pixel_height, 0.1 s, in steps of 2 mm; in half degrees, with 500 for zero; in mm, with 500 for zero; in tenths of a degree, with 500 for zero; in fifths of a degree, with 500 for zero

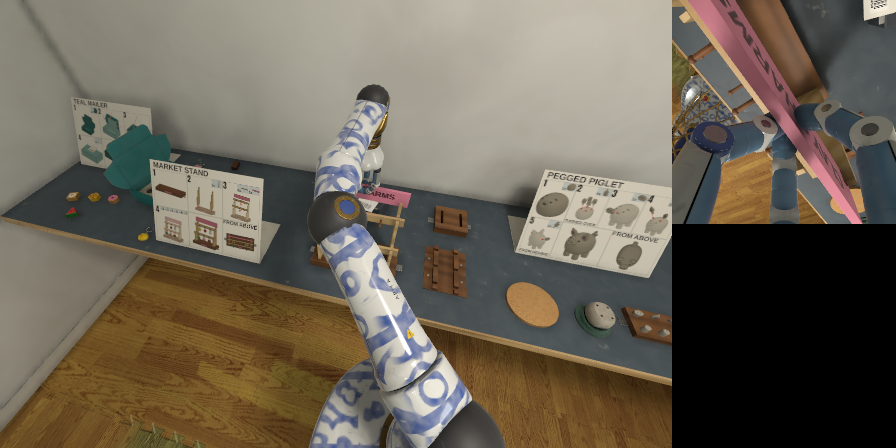R 79 544 624, -1 100 0, 97 1 26, 2, tips 0 -5 146, 14 8 146, -5 3 146. Base. Head 2 48. Camera 1606, 0 74 67, 100 0 0

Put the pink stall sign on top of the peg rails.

R362189529500500500540t500530476i462478466m534480464 B500500500
